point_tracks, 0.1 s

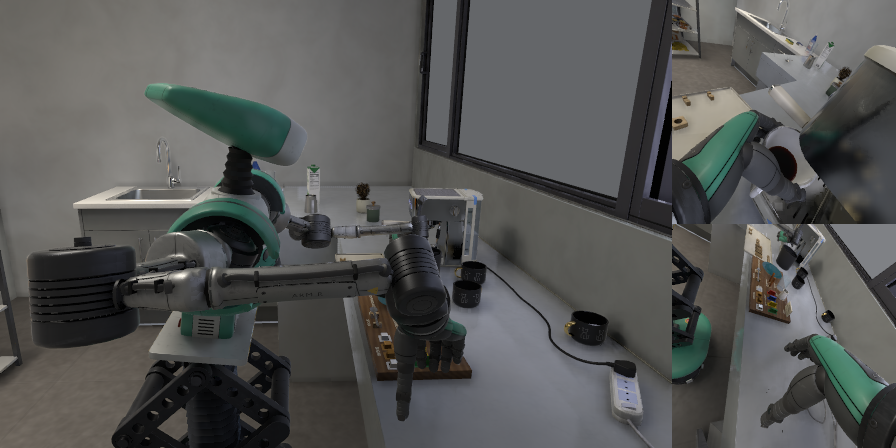R 107 214 583, -1 97 25, 43 -22 88, 96, tips 15 -12 123, 21 106 124, 4 106 125, -13 107 122, -28 104 102. L 271 50 1589, 48 31 82, 86 5 -51, 89, tips 14 10 123, 21 -99 126, 4 -90 125, -12 -92 121, -28 -94 108. Base. Camera 1395, 1 -97 -25
0: (419.9, 300.2, 0.552)
1: (402.0, 408.7, 0.532)
2: (425.1, 361.1, 0.633)
3: (0.015, -0.012, 0.123)
4: (0.021, 0.106, 0.124)
5: (0.004, 0.106, 0.125)
6: (-0.013, 0.107, 0.122)
7: (-0.028, 0.104, 0.102)
10: (397.5, 227.0, 1.490)
11: (423.6, 237.8, 1.561)
12: (395.4, 235.8, 1.617)
13: (0.014, 0.010, 0.123)
14: (0.021, -0.099, 0.126)
15: (0.004, -0.090, 0.125)
16: (-0.012, -0.092, 0.121)
17: (-0.028, -0.094, 0.108)
base: (0.000, 0.000, 0.000)

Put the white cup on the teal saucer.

0: (419.8, 300.5, 0.552)
1: (401.9, 409.1, 0.532)
2: (425.1, 361.4, 0.633)
10: (386.2, 226.6, 1.480)
11: (413.0, 238.2, 1.545)
12: (389.6, 235.8, 1.601)
13: (0.017, -0.014, 0.126)
14: (0.021, -0.087, 0.128)
15: (0.004, -0.088, 0.125)
